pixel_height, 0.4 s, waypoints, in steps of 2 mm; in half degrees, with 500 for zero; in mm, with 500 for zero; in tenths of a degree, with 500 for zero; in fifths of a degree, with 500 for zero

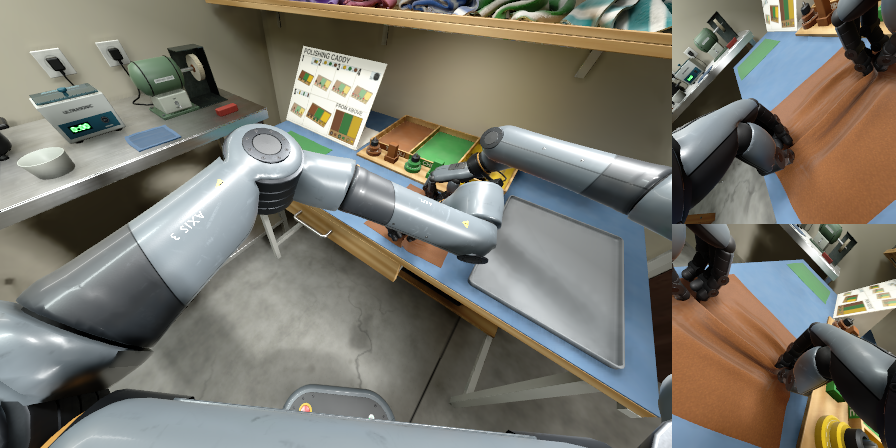R 301 461 504, -1 100 0, -85 -1 53, 0, tips 14 44 121, 24 53 125, 6 57 124, -13 49 121. L 187 462 370, -1 100 1, 66 1 -75, 7, tips 17 -36 122, 25 -58 124, 6 -60 124, -14 -60 121. Base. Head 5 49. Camera 1298, 0 75 66, 100 0 0

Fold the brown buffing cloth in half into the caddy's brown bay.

R434200416499500499500t507529484i498477488m500489495r500500500 L404234416500500500493t503474489i499512495m500507497r500503500 B500500500
